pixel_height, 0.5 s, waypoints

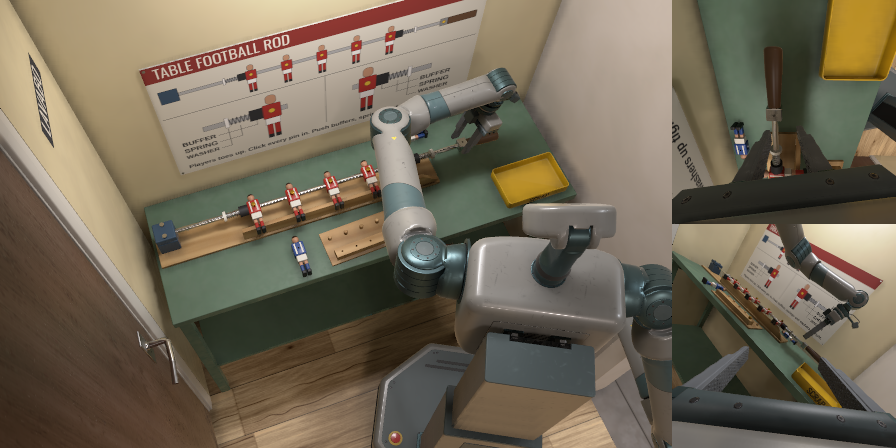R 546 1678 802, -69 12 71, 59 -48 65, 128. L 357 1672 1149, -25 97 -5, 46 8 -88, 47. Base. Camera 1791, -1 89 46, 100 1 0

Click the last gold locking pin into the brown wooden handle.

R539247113500500500500 L433180125520404487475 B500500500
